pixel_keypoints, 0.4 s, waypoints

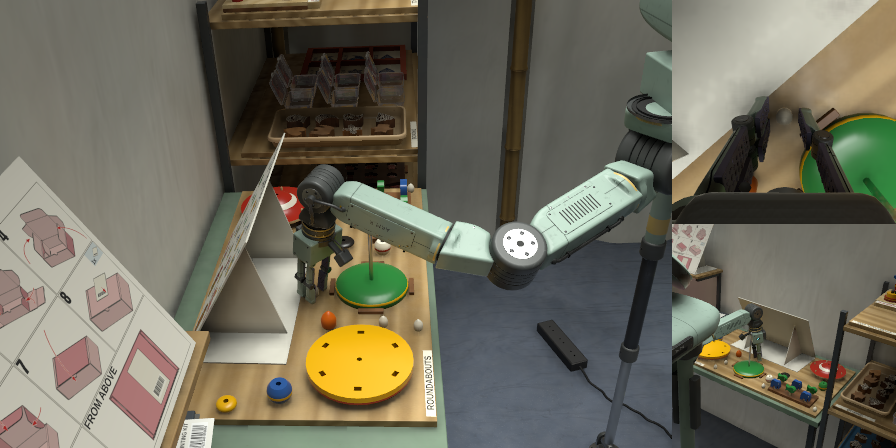R -43 127 1472, -7 78 63, 72 -40 57, 32. Base. Camera 916, -6 -85 -53

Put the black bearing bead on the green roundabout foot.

R481524499472596504483587495 B500500500
